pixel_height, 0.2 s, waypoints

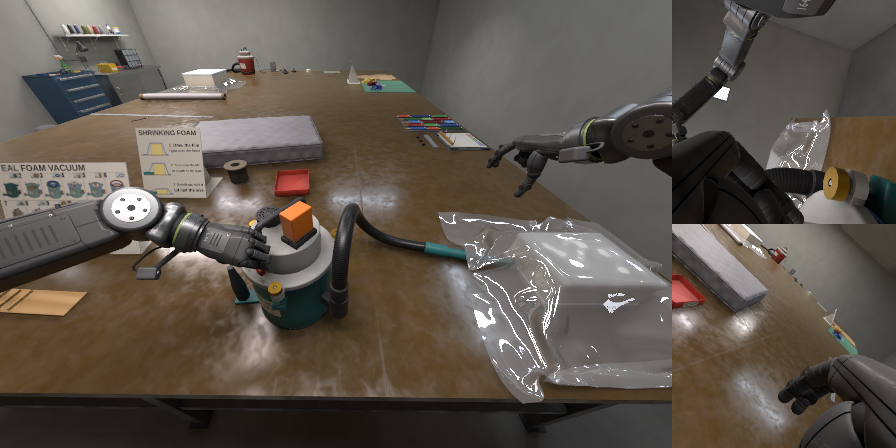R 345 220 408, -5 97 26, -19 -26 95, 72, tips 13 -3 104, 20 81 105, 5 81 105, -9 34 56, -18 33 50. L -135 331 270, 45 83 34, -86 28 43, 0, tips 18 -37 67, 14 -40 105, 5 -37 62, -8 -34 55, -18 -33 50. Base. Head 0 40. Camera 574, 0 65 76, 100 0 0

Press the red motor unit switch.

R505176353500500500501i500500500m500500500r500500499l500500499 L264272217501499498501t500500500i500501500m500500500r500501501l500500501 B500500500
